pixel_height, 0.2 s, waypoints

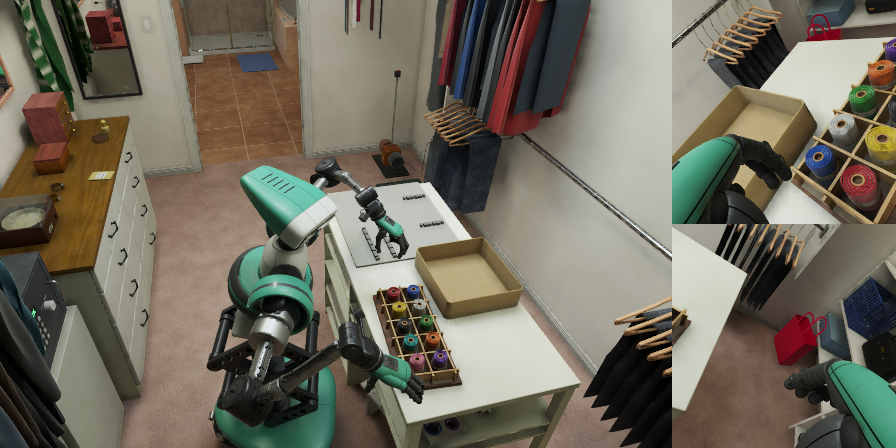R 137 1009 682, 0 100 0, 100 0 -2, 96, tips 15 -12 123, 21 106 124, 4 106 125, -13 107 122, -28 104 102. L 192 1099 1298, -4 99 -12, -95 0 31, 60, tips 15 -10 124, 24 -84 125, 7 -84 125, -10 -40 66, -22 -39 59. Base. Camera 1293, 0 60 80, 100 0 0

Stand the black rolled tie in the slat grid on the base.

done
